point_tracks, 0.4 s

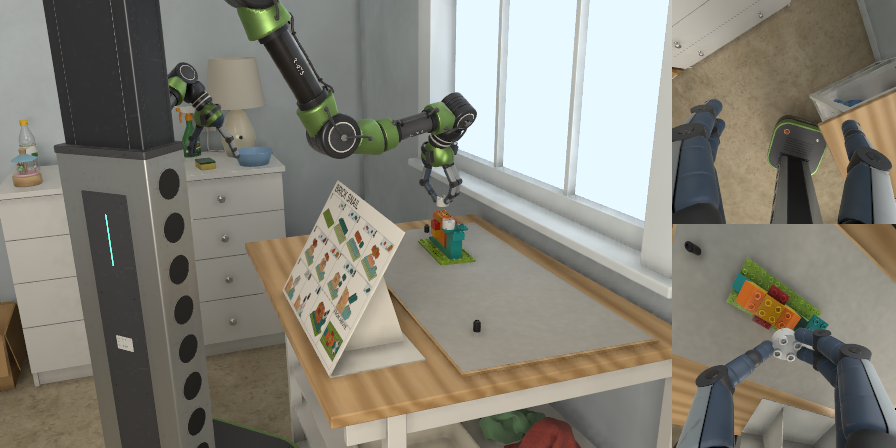R 280 -71 1729, 14 95 27, 76 7 -65, 22, tips 0 -19 144, 12 20 146, -12 20 146. L -373 -220 1986, 4 87 50, 96 11 -25, 126, tips 0 75 145, 12 -74 147, -12 -74 147. Base. Camera 634, -4 -95 -30
0: (436.1, 151.8, 1.698)
1: (434.0, 195.9, 1.743)
2: (447.5, 196.6, 1.716)
3: (0.000, -0.019, 0.144)
4: (0.012, 0.020, 0.146)
5: (-0.012, 0.020, 0.146)
10: (207.5, 113.4, 1.927)
11: (234.8, 152.7, 1.968)
12: (191.0, 149.0, 2.005)
13: (0.000, 0.075, 0.145)
14: (0.012, -0.074, 0.147)
15: (-0.012, -0.074, 0.147)
base: (0.000, 0.000, 0.000)

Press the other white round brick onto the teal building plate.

0: (456.7, 161.8, 1.665)
1: (455.0, 207.0, 1.703)
2: (463.2, 208.0, 1.683)
3: (0.000, 0.009, 0.129)
4: (0.012, -0.005, 0.135)
5: (-0.012, -0.004, 0.135)
10: (207.7, 113.4, 1.927)
11: (235.0, 152.7, 1.968)
12: (191.1, 149.0, 2.005)
